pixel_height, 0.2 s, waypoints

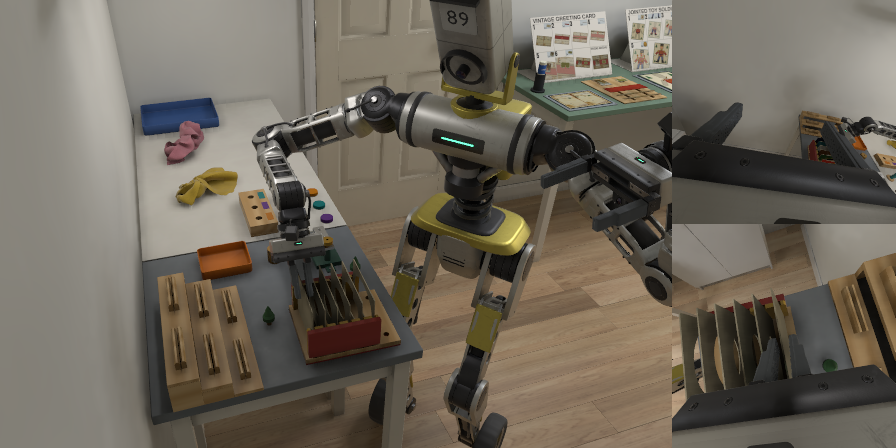R -70 795 935, 14 85 -51, -96 0 -27, 16. L 342 420 696, -93 23 -29, -30 -1 95, 110. Base. Camera 919, 0 55 83, 100 0 0

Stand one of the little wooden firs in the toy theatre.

R303289131
